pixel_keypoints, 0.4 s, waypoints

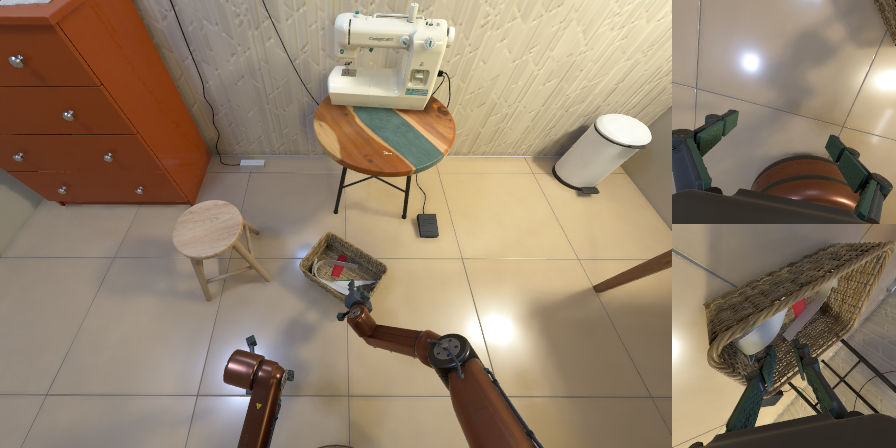R 85 272 1174, 1 -21 98, -76 -63 -13, 30. L -220 490 868, 0 54 84, 100 0 0, 138. Camera 1276, 0 -54 -84

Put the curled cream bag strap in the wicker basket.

R526629395530612407518598405 L422721500455726500407726500
